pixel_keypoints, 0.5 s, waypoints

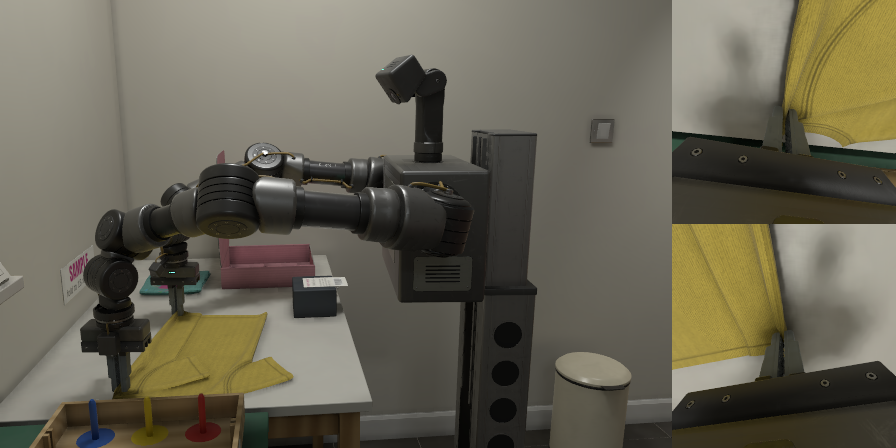R -398 217 1415, 1 98 21, -100 1 0, 4. L -398 296 1043, 0 98 21, 100 0 0, 6. Base. Camera 534, 0 -98 -21

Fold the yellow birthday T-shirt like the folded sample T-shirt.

R338560501344628501337628501 L278648501293738501276738501 B500500500
